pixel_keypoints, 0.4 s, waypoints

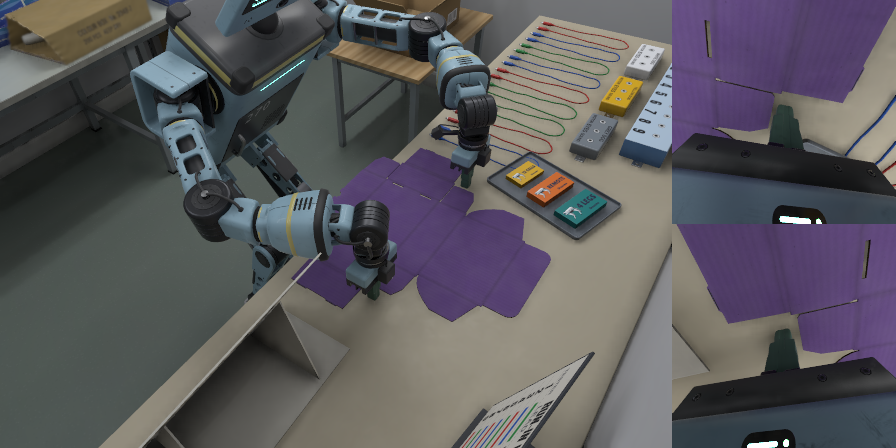R 79 145 1106, 8 68 73, 60 -61 51, 0. L 327 -105 1322, 6 70 71, 60 -60 53, 0. Base. Camera 913, -7 -69 -72

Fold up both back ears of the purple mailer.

R540541507537601505545589508 L633384494629438495625445495
